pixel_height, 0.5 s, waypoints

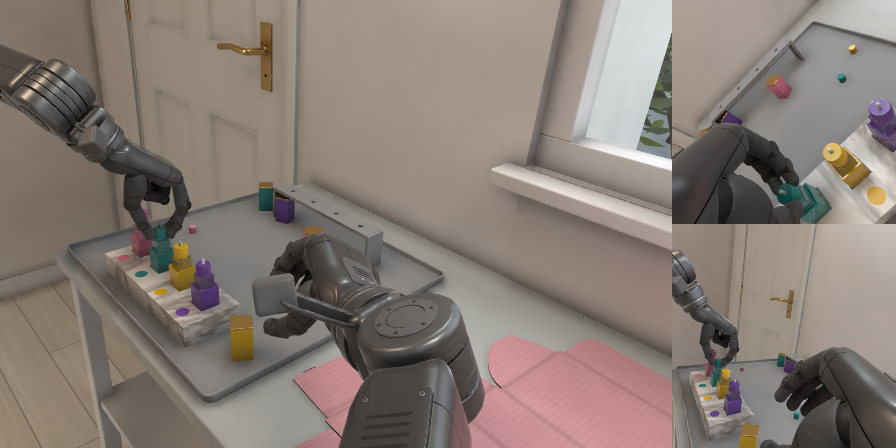R -40 314 461, -54 70 47, 10 -50 86, 36, tips 15 21 124, 21 72 125, 4 72 125, -12 73 122, -28 75 109. L -236 373 713, -1 100 0, -84 -1 -54, 11, tips 16 -35 124, 24 -60 125, 6 -61 124, -10 -41 57, -22 -42 51. Base. Camera 472, 2 44 90, 100 -5 0

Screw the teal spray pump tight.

R279299159500500500501t500500500i500500500m500500500r500500500l500500500 L158228099499603499489t500483494i498510497m500510496r500498499l500500500 B500500500
